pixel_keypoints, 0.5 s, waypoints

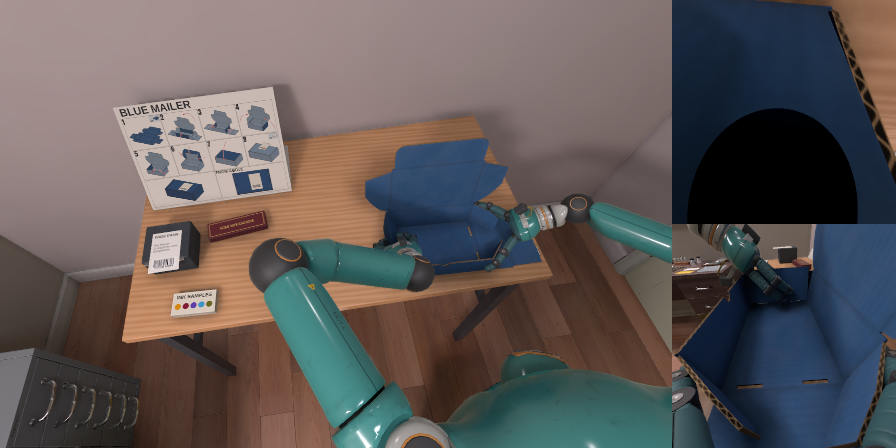R 369 32 944, -88 29 38, -6 -85 52, 126, tips 0 -93 134, 12 91 135, -12 87 139. L 152 45 956, -5 -24 97, -99 11 -2, 24, tips 0 21 144, 12 -23 146, -12 -16 145. Base. Camera 880, -5 -52 -85

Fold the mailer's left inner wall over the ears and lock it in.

R687497500646554500631482500t500501501i500498501m500500500 L566545503550525503561523503t500500500i500502499m500502499 B500500500
